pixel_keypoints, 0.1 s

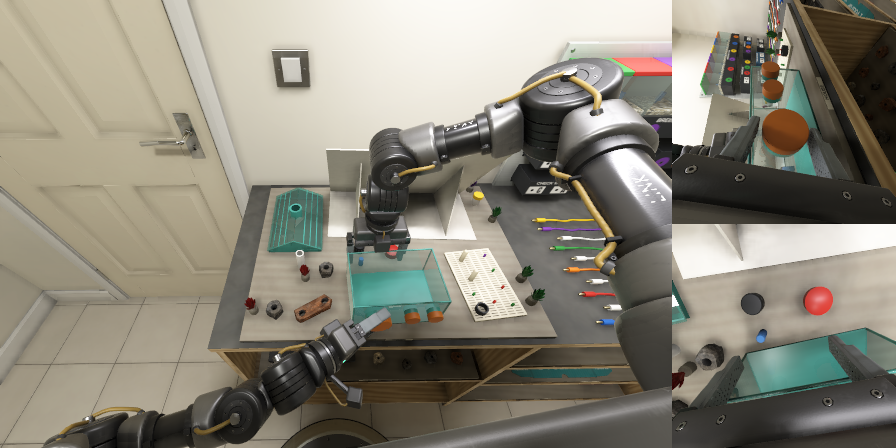R 95 79 692, 0 66 75, 100 -5 4, 110. L 85 203 587, 79 -29 54, -26 64 72, 62. Base. Head -9 49. Camera 1464, 0 -66 -75

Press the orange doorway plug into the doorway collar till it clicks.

R543499499 L495695496534658496548635496 B500500500
